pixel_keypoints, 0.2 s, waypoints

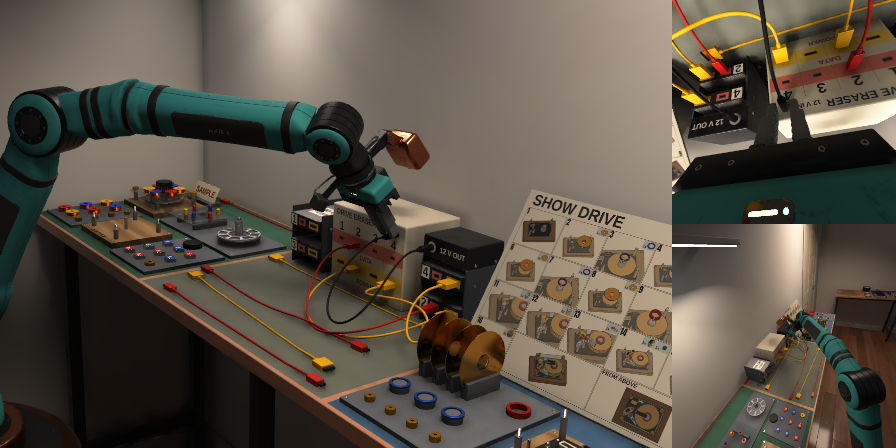R 94 8 1540, 43 71 55, -60 -23 76, 17. Camera 576, 3 -96 -27

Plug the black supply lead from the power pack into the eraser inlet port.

R511415501541492505533489496
